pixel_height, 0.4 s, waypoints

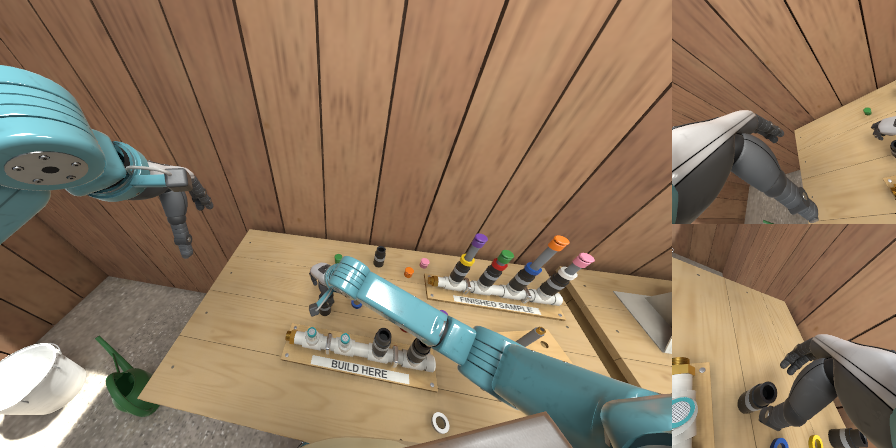R -38 583 342, 0 100 0, -50 0 87, 64, tips 15 7 124, 21 87 125, 4 86 125. L -239 262 282, 0 100 0, 17 0 -98, 96, tips 15 12 123, 21 -106 124, 4 -106 125. Base. Camera 701, 0 68 73, 100 0 0

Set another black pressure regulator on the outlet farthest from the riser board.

R323296084500500500484t500508500i500491500m500491500 L196223439 B500500500
